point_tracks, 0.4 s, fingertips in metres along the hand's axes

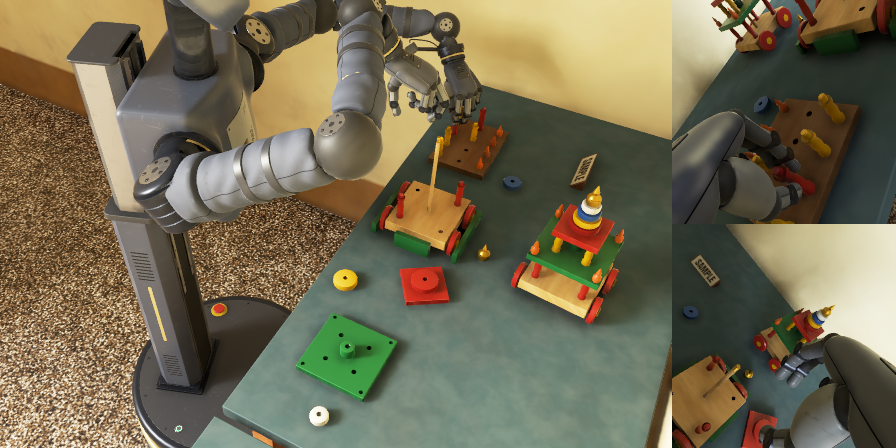R 145 -210 1273, 0 70 71, 99 11 -10, 48, tips 15 16 124, 23 78 125, 6 79 125, -10 40 66, -21 39 59. L 300 -265 1716, 4 77 64, -38 -58 72, 8, tips 15 -34 125, 24 -57 126, 7 -57 126, -10 -40 66, -22 -39 60. Base. Camera 1101, 0 -70 -71
0: (419.1, 53.5, 1.188)
1: (395.1, 108.5, 1.277)
2: (431.6, 111.8, 1.270)
3 thumb: (0.015, 0.016, 0.124)
4 index: (0.023, 0.078, 0.125)
5 middle: (0.006, 0.079, 0.125)
6 ring: (-0.010, 0.040, 0.066)
7 little: (-0.021, 0.039, 0.059)
10: (458.3, 73.7, 1.640)
11: (452.0, 114.5, 1.727)
12: (457.6, 119.8, 1.706)
13 thumb: (0.015, -0.034, 0.125)
14 index: (0.024, -0.057, 0.126)
15 middle: (0.007, -0.057, 0.126)
16 ring: (-0.010, -0.040, 0.066)
17 little: (-0.022, -0.039, 0.060)
base: (0.000, 0.000, 0.000)

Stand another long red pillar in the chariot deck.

0: (419.2, 53.5, 1.188)
1: (395.1, 108.5, 1.277)
2: (431.7, 111.9, 1.270)
5 middle: (0.006, 0.078, 0.125)
6 ring: (-0.010, 0.041, 0.066)
10: (458.3, 71.6, 1.636)
11: (452.8, 113.4, 1.720)
12: (456.8, 117.1, 1.705)
13 thumb: (0.016, -0.046, 0.121)
14 index: (0.023, -0.051, 0.124)
15 middle: (0.006, -0.051, 0.123)
16 ring: (-0.010, -0.040, 0.063)
17 little: (-0.021, -0.040, 0.057)
